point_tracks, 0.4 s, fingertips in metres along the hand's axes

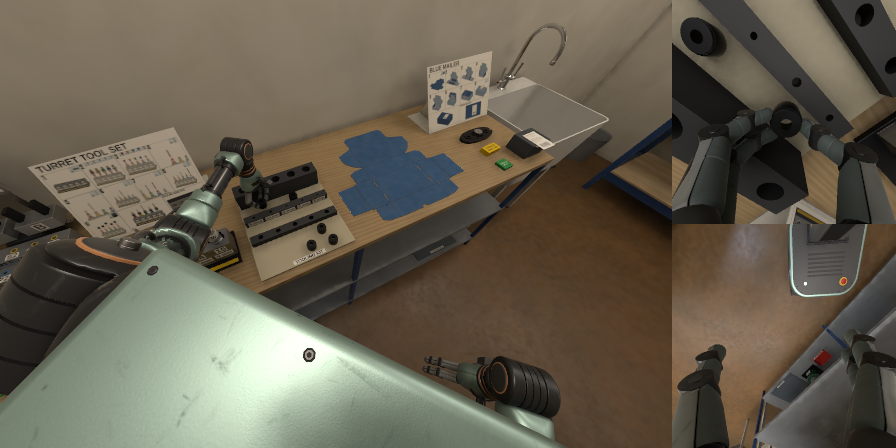R 308 393 568, 0 54 84, -91 -35 23, 126, tips 0 -75 146, 12 74 147, -12 74 147. L -291 -90 861, 1 55 83, -37 78 -51, 24, tips 0 25 145, 12 -19 146, -12 -14 146. Base. Head 24 57. Camera 738, 0 -55 -83
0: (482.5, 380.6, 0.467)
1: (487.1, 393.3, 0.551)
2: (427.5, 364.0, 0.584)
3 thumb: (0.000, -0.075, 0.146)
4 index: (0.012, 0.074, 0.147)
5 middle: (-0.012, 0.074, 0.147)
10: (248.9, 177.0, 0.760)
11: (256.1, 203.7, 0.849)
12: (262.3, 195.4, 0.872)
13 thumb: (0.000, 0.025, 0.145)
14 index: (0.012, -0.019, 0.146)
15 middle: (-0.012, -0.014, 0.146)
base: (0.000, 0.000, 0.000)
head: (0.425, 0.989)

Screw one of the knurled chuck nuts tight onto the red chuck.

0: (480.4, 378.9, 0.468)
1: (485.7, 392.1, 0.551)
2: (426.1, 362.9, 0.585)
10: (245.4, 171.6, 0.755)
11: (255.8, 197.5, 0.848)
12: (256.5, 191.5, 0.864)
13 thumb: (0.000, 0.001, 0.135)
14 index: (0.012, -0.001, 0.139)
15 middle: (-0.012, 0.001, 0.139)
base: (0.000, 0.000, 0.001)
head: (0.423, 0.989)
